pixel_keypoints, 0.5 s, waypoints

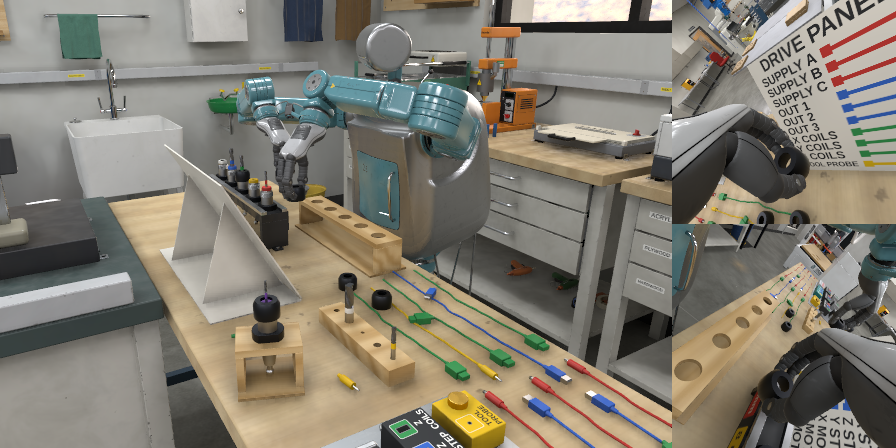R -137 -135 1399, 1 94 34, 46 30 -84, 33, tips 15 23 124, 24 71 125, 6 70 125. L -85 -71 1139, 0 94 34, 42 -31 85, 33, tips 15 -23 124, 24 -70 125, 6 -71 125. Base. Camera 521, 0 -94 -34

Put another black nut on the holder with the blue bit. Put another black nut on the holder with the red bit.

R403303578402368567412370585t502523493i499487497m500489496 L437324630441399620439404631t502477493i498512497m500510496 B500500500
